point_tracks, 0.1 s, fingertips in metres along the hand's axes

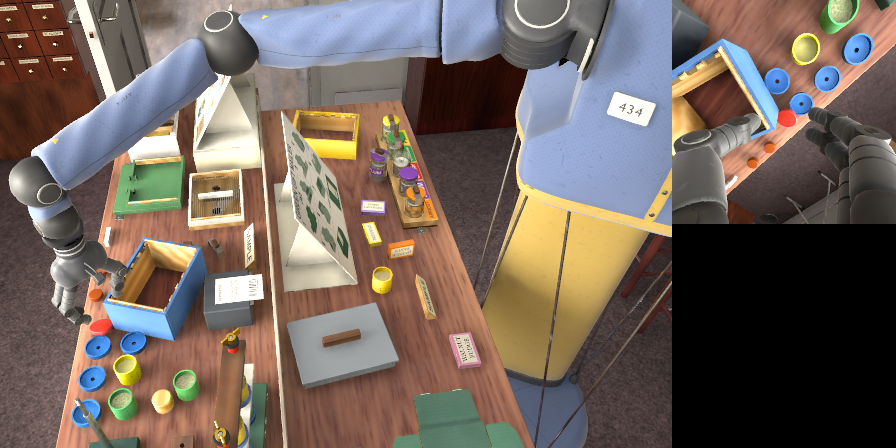R -523 170 1258, -1 69 73, -68 53 -51, 62, tips 0 -43 177, 15 41 178, -15 41 178. Base. Camera 1956, 0 -70 -72
0: (80.2, 266.0, 1.171)
1: (113.7, 289.3, 1.279)
2: (80.8, 311.6, 1.238)
3 thumb: (0.000, -0.043, 0.177)
4 index: (0.015, 0.041, 0.178)
5 middle: (-0.015, 0.041, 0.178)
base: (0.000, 0.000, 0.000)

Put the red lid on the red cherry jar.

0: (78.9, 265.2, 1.174)
1: (114.0, 290.5, 1.278)
2: (78.2, 309.0, 1.243)
4 index: (0.015, 0.042, 0.178)
